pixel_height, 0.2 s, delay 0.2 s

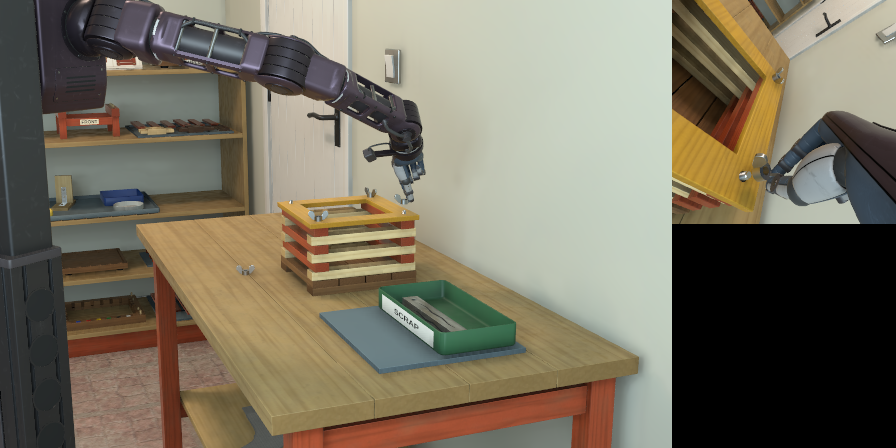R 147 359 1801, 26 96 11, -11 -9 99, 0, tips 13 34 105, 14 46 106, 5 37 56, -8 34 50, -18 34 46. Base. Camera 544, 0 23 97, 100 1 0

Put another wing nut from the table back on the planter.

R409199176501501501500t501507498i501493498m500500500r500500500l500500500 B500500500
